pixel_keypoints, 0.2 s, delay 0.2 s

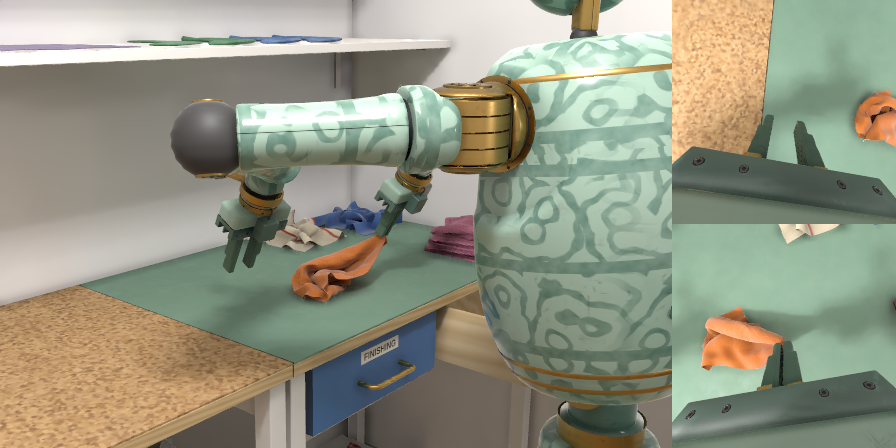R 95 10 1623, -38 75 53, 65 -19 74, 2. L -161 63 1353, -31 79 53, 73 -16 67, 30. Base. Camera 1312, 0 -97 -24

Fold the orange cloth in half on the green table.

R586453517558522518562519515 L439469508430549508407559507 B500500500
